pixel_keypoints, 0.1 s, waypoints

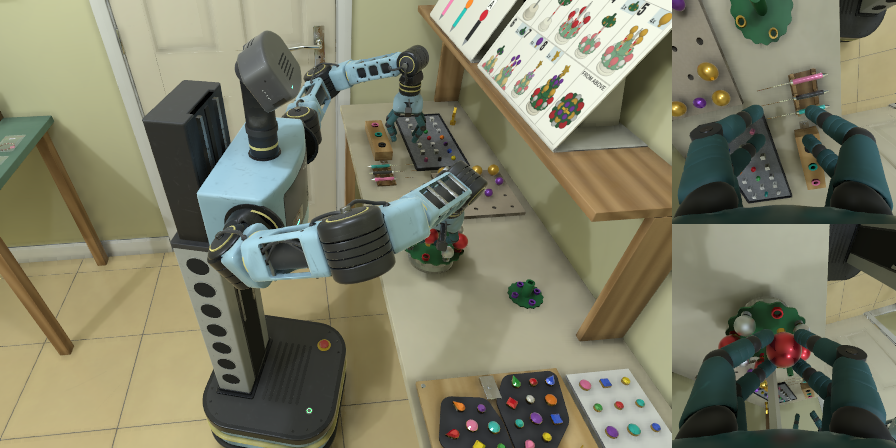R 217 23 1016, -7 43 90, -98 -20 2, 20, tips 19 -18 130, 19 18 130, -19 17 130, -19 -16 130. L 203 -264 1314, 0 76 65, -99 -9 11, 42, tips 19 29 131, 19 -29 131, -19 -29 131, -19 29 131. Base. Camera 1601, 0 -76 -65

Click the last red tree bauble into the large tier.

R603498516596528519586525519t499506498i501489496m501492497r501508497 L571309501556365501580367500t500501500i500499500m500500500r500500500 B500500500
